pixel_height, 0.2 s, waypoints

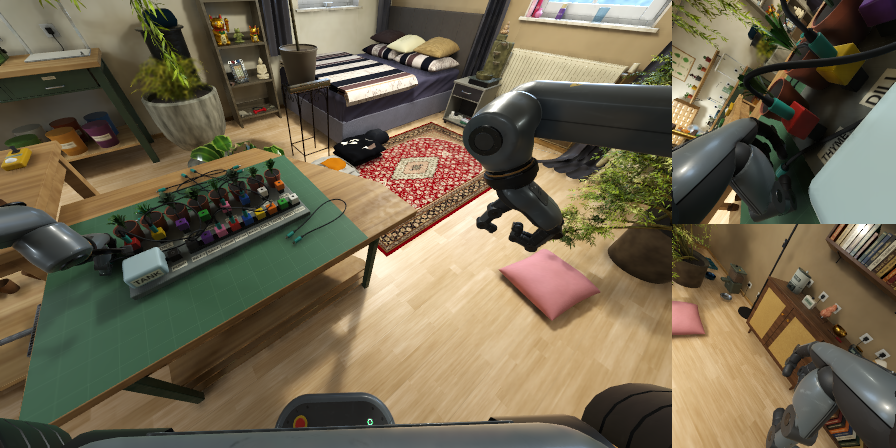R 328 335 271, 1 100 0, 84 -1 -55, 28, tips 17 16 107, 27 77 109, 6 44 74, -13 41 66. L -617 522 335, -29 96 -7, 51 9 -86, 10, tips 17 -27 107, 26 -65 109, 6 -44 73, -13 -40 64. Base. Head -1 47. Camera 528, 0 74 68, 100 0 0

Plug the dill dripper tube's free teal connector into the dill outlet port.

R506237193500500500501t501499500i500500500m500500500r500500500 L109262006500500500499t500500500i500500500m500500502r500500502 B500500500
